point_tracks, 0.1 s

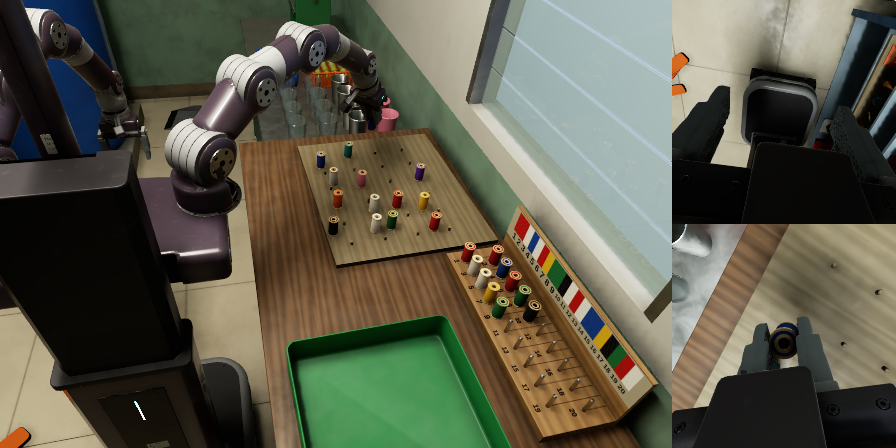R 112 -322 1405, 21 44 87, 81 43 -41, 25. L -600 -199 1353, -5 73 68, 97 -12 19, 94. Base. Camera 862, 5 -73 -68
0: (366.2, 88.6, 1.300)
1: (365.9, 113.7, 1.414)
2: (378.3, 118.7, 1.396)
10: (116.8, 117.9, 1.271)
11: (148.8, 152.7, 1.364)
12: (107.2, 156.2, 1.342)
base: (0.000, 0.000, 0.000)

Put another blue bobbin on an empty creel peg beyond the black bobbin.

0: (366.1, 88.5, 1.301)
1: (366.2, 113.8, 1.414)
2: (377.7, 118.4, 1.397)
10: (116.9, 117.9, 1.272)
11: (148.9, 152.7, 1.364)
12: (107.3, 156.1, 1.343)
base: (-0.008, 0.000, 0.000)
